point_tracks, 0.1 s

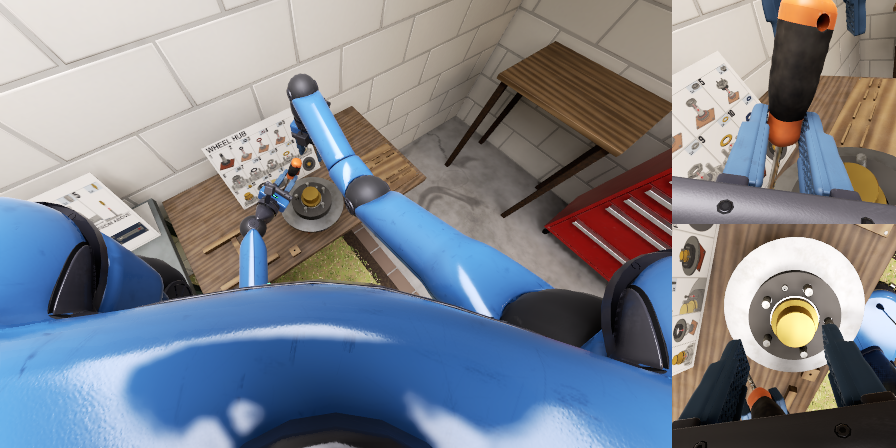R -83 -241 762, 0 40 92, 91 38 -17, 60. L -160 -163 775, 38 -78 49, 82 53 20, 27. Base. Camera 917, 0 -40 -92
0: (306.5, 123.8, 0.652)
1: (300.2, 148.3, 0.769)
2: (321.1, 156.1, 0.756)
10: (270.5, 201.5, 0.717)
11: (294.5, 179.8, 0.780)
12: (282.8, 172.0, 0.771)
base: (0.000, 0.000, 0.000)

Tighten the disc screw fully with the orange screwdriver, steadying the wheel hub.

10: (282.6, 198.3, 0.727)
11: (302.9, 172.8, 0.774)
12: (297.6, 170.3, 0.776)
